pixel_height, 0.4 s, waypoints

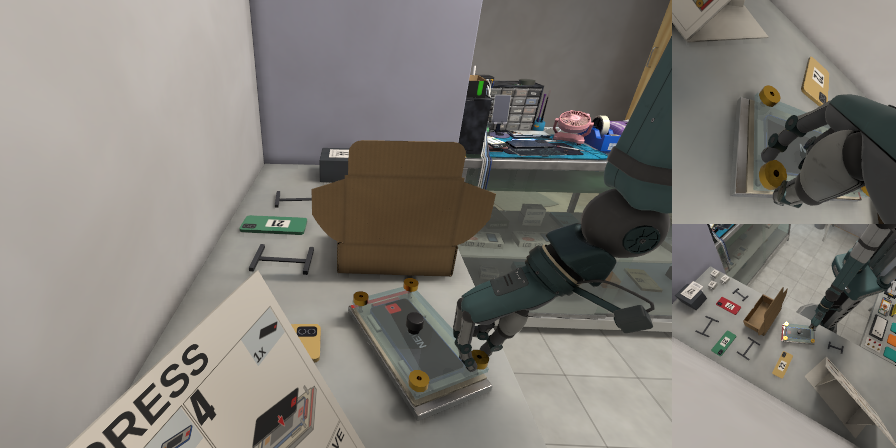R 198 400 356, 0 100 0, -99 0 15, 1, tips 1 36 124, 30 59 125, 7 45 70. Base. Camera 452, 0 49 87, 100 -1 0

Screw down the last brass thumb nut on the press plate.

R479354053500500500499t513509499i493491496m500500500 B500500500
